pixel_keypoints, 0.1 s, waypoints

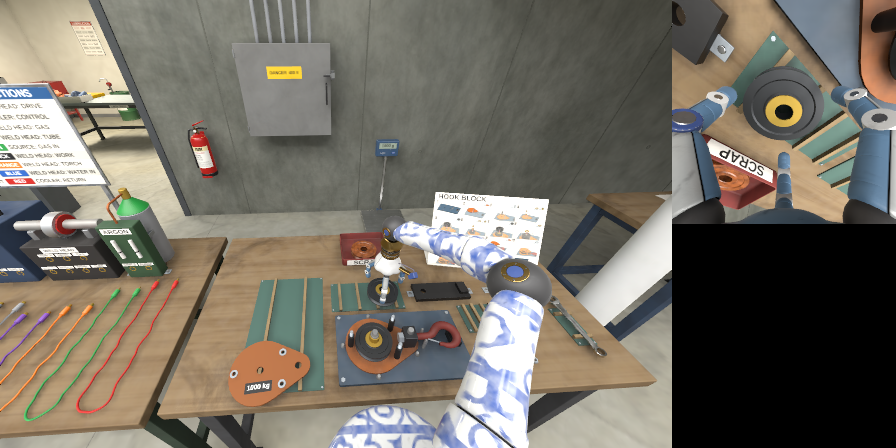R 169 214 865, -1 80 60, -95 17 -24, 116, tips 0 -66 146, 57 33 147, -57 33 147. Base. Camera 742, 0 -80 -60

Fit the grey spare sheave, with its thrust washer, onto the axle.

R550564525563590524527604522t500499500i500500500m500500500 B500500500
